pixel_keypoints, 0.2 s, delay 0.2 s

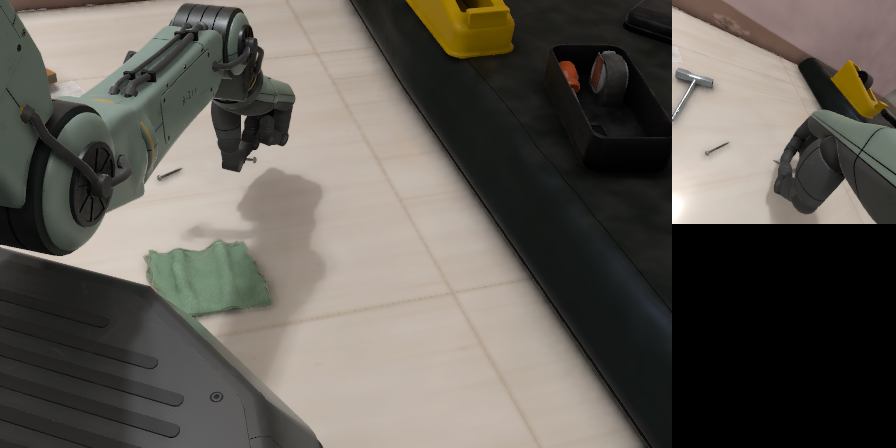R -119 -80 1107, -9 78 62, 37 -55 75, 0, tips 22 48 128, 25 64 131, 8 54 76, -14 51 68. Camera 684, 3 -78 -63

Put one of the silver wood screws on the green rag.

R412295483405427480407415482t501504498i500496498m500500500r500500500
